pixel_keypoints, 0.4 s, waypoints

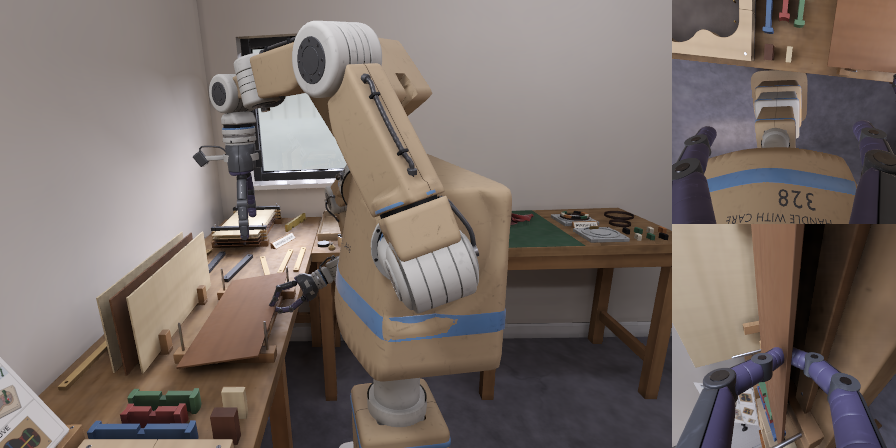R -195 257 1338, -87 49 -8, 46 86 24, 0, tips 0 -6 144, 0 8 146. L -169 -7 819, 5 96 29, -10 -28 95, 126, tips 0 75 146, 0 -74 147. Base. Camera 688, -5 -96 -29

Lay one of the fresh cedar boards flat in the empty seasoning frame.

R471596503437621503440628503t500523485i500462473 L406401500416479500408510500 B500500500
